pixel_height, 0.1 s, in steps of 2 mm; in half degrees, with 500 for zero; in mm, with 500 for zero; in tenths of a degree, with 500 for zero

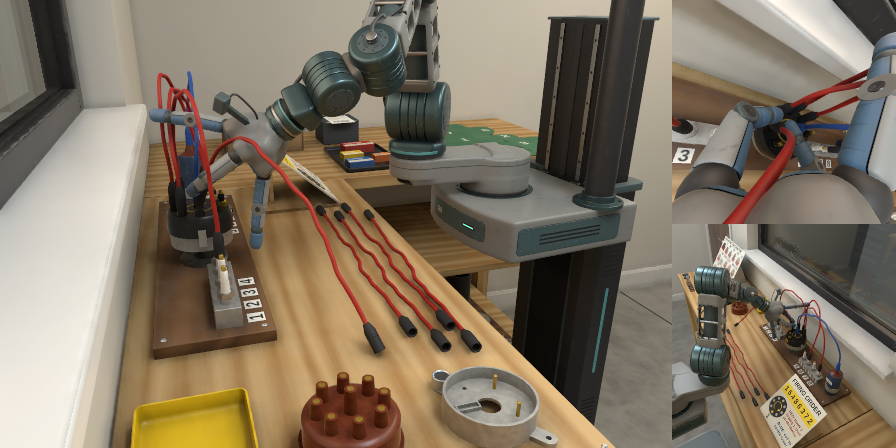R -218 264 864, -80 59 8, 15 7 99, 7, tips 0 -15 158, 124 0 138, 0 11 158, -124 0 138. Base. Camera 1283, -1 36 93, 100 2 0

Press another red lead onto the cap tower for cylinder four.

R200185510500500500493t500526484i494500505m500468474r505500504 B500500500
